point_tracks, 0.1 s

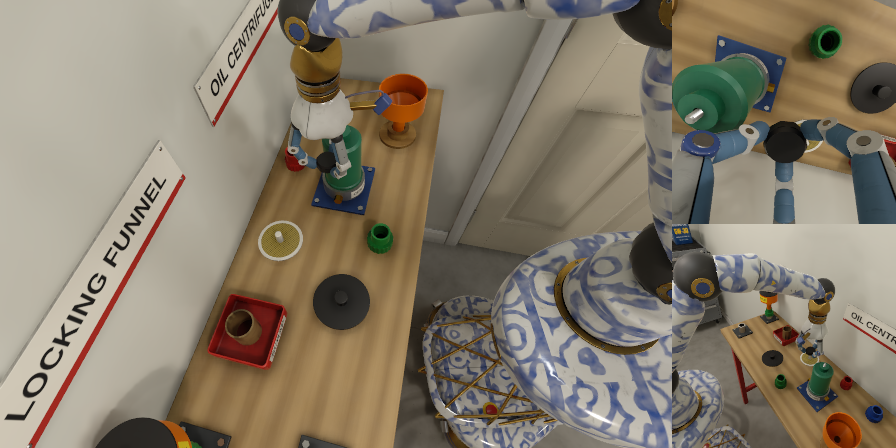R -16 -110 620, 5 50 86, -45 78 -43, 32, tips 0 -24 146, 22 13 146, -20 12 146. Base. Camera 665, -6 -50 -86
0: (320.0, 104.9, 0.517)
1: (332.7, 148.9, 0.632)
2: (318.8, 170.3, 0.609)
3: (0.000, -0.024, 0.146)
4: (0.022, 0.013, 0.146)
5: (-0.020, 0.012, 0.146)
base: (0.000, 0.000, 0.000)

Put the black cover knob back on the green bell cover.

0: (326.3, 66.9, 0.504)
1: (333.4, 121.1, 0.617)
2: (329.9, 137.2, 0.599)
3: (0.000, -0.005, 0.137)
4: (-0.001, -0.001, 0.133)
5: (0.002, -0.002, 0.133)
